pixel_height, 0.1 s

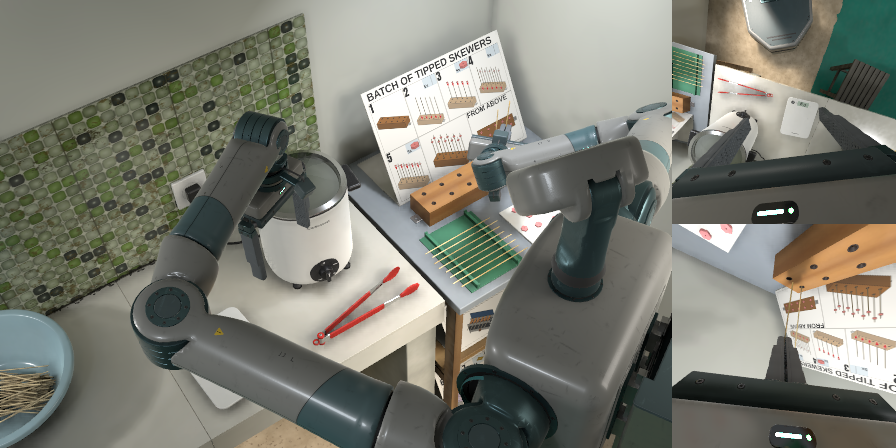R 305 1339 1505, 27 36 90, -95 -3 30, 1. L -182 1107 971, 0 100 0, -53 0 -85, 128. Base. Camera 1518, -6 74 68, 100 8 0

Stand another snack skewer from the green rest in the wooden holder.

R506129172509496494499 L281245411 B500500500
